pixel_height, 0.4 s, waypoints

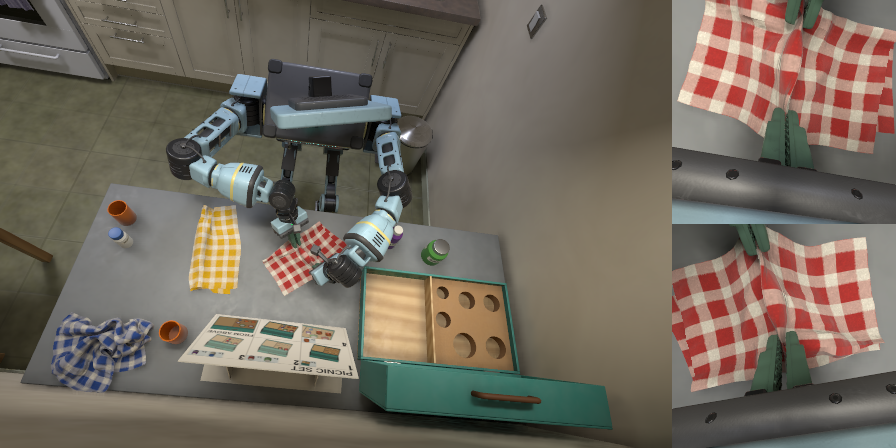R 4 1051 422, 24 89 -38, -78 -6 -62, 7. L 78 1052 339, -32 89 33, 77 5 63, 2. Base. Camera 1111, 12 90 43, 99 -13 0

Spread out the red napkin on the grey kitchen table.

R296235120494500508498 L318261119494500508498 B500500500
